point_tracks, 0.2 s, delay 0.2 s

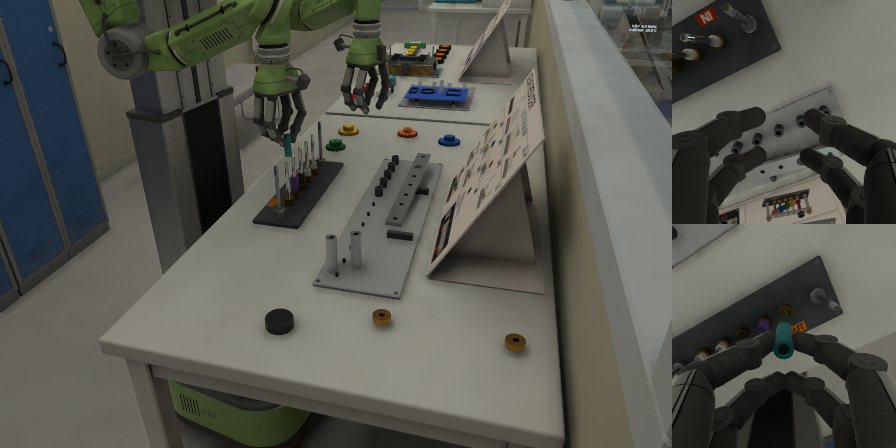R -111 -178 1105, 3 87 49, -69 38 -62, 9, tips 18 -12 146, 18 13 146, -18 6 145, -18 -5 145. L 69 -273 1243, 2 87 49, 68 -37 63, 29, tips 18 22 146, 18 -23 147, -18 -22 146, -18 22 146. Base. Camera 544, -3 -87 -49
0: (275.1, 75.8, 1.046)
1: (285.6, 133.3, 1.114)
2: (274.9, 137.2, 1.096)
3: (0.018, -0.012, 0.146)
4: (0.018, 0.013, 0.146)
5: (-0.018, 0.006, 0.145)
6: (-0.018, -0.005, 0.145)
10: (365.6, 48.9, 1.184)
11: (372.3, 100.5, 1.258)
12: (358.3, 105.6, 1.228)
13: (0.018, 0.022, 0.146)
14: (0.018, -0.023, 0.147)
15: (-0.018, -0.022, 0.146)
16: (-0.018, 0.022, 0.146)
base: (0.000, 0.000, 0.000)

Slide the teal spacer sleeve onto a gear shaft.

0: (272.8, 77.9, 1.049)
1: (281.4, 135.8, 1.114)
2: (273.9, 138.5, 1.102)
3: (0.018, -0.003, 0.142)
4: (0.018, -0.001, 0.141)
5: (-0.018, -0.005, 0.140)
6: (-0.018, 0.005, 0.140)
10: (365.6, 48.8, 1.183)
11: (372.3, 100.4, 1.258)
12: (358.3, 105.5, 1.227)
13: (0.018, 0.023, 0.146)
14: (0.018, -0.022, 0.147)
15: (-0.018, -0.023, 0.146)
